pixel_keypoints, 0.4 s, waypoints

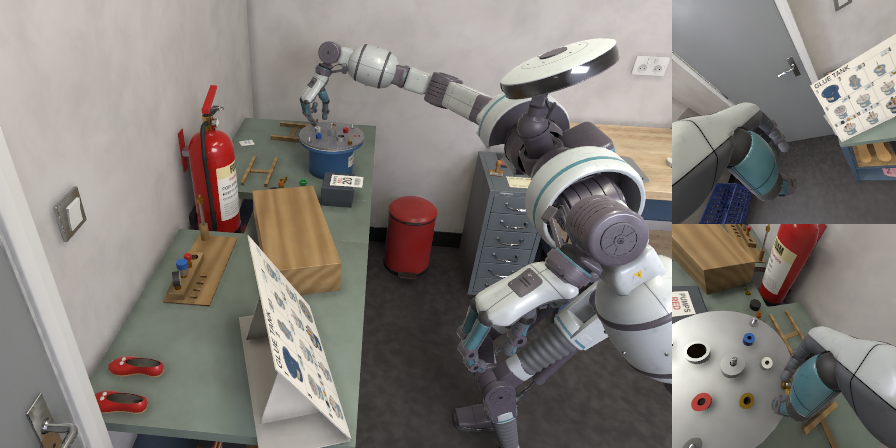R -70 -415 2079, 18 74 65, -86 44 -27, 15, tips 21 32 154, 23 79 154, 8 54 92. L 246 198 833, -3 83 56, 94 -16 29, 40, tips 21 -27 153, 30 -88 155, 6 -88 154. Base. Camera 1006, 3 -83 -56

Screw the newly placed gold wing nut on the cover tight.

R474298507482339506473344502t500499499i498507501m500500500 L669599501671679501636693500t500500500i500500500 B500500500
